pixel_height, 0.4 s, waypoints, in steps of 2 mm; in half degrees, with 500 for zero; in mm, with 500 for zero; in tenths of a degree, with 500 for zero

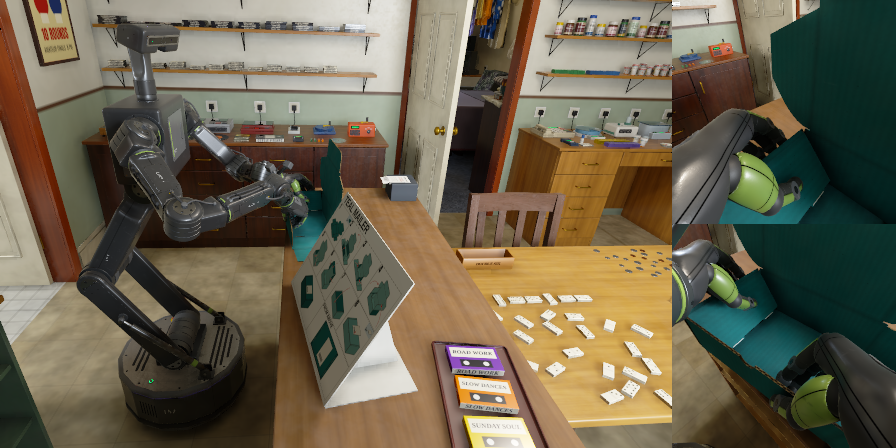R -143 615 1274, -34 85 40, 86 11 50, 0, tips 15 38 124, 21 51 125, 4 49 123, -11 44 120, -28 50 109. L -83 600 1433, 61 79 1, -28 23 -93, 32, tips 17 -29 123, 21 -80 126, 4 -72 125, -13 -69 122, -28 -71 109. Base. Camera 1538, 1 44 90, 100 -3 0

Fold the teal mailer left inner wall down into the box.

R287219458500500500500t497533484i498477487m501499500r500497499l500500500 L308197468500501500502t498506500i500508500m500500499r500500500l500500500 B500500500
